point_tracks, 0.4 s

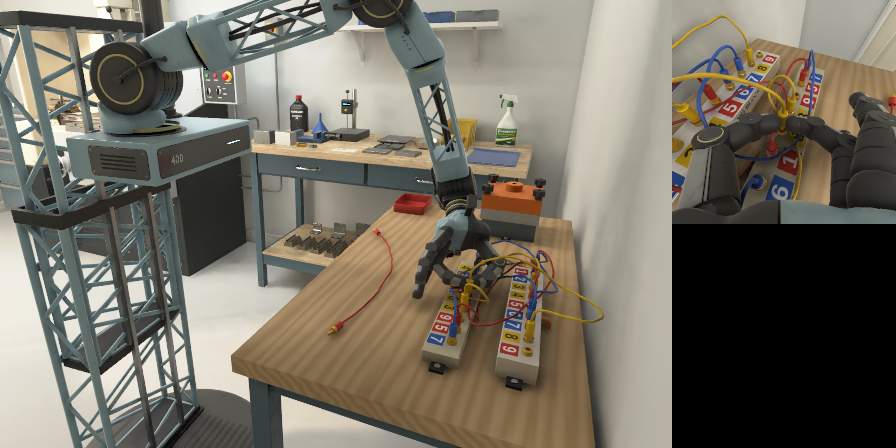R 255 116 875, -9 74 -67, -100 -5 9, 4, tips 0 -16 160, 30 93 177, 0 12 161, -30 93 177. Base. Camera 1350, 0 -94 -35
0: (461.3, 236.0, 0.954)
1: (473.4, 283.4, 0.874)
2: (460.5, 282.7, 0.876)
3: (0.000, -0.016, 0.160)
4: (0.030, 0.093, 0.177)
5: (0.000, 0.012, 0.161)
6: (-0.030, 0.093, 0.177)
base: (0.000, 0.000, 0.000)

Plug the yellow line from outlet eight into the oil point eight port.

0: (461.3, 233.8, 0.953)
1: (472.2, 281.1, 0.872)
2: (461.7, 280.4, 0.874)
3: (0.000, -0.005, 0.153)
4: (0.030, 0.091, 0.177)
5: (0.000, -0.003, 0.152)
6: (-0.030, 0.092, 0.177)
